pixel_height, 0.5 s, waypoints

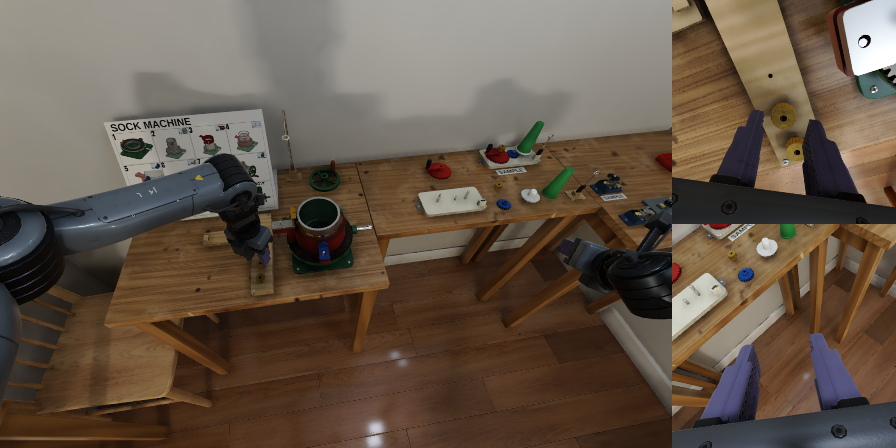R 486 486 298, 35 67 65, 88 0 -47, 45. L -202 642 378, 0 100 0, 93 0 -37, 36. Base. Camera 715, 0 80 60, 100 0 0

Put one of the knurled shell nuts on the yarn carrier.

L259262046500500499496 B500500500
